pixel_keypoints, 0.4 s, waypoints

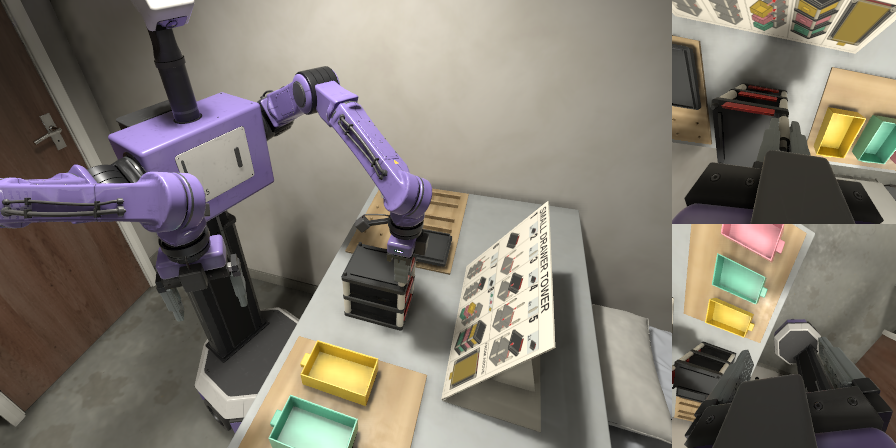R -210 133 654, 7 78 62, -97 20 -15, 94. L 148 109 860, 7 78 62, -38 59 -71, 16. Base. Camera 821, -7 -78 -62

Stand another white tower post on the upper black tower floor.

R354538500409605501341628500 L568515508565581514567572501 B500500500
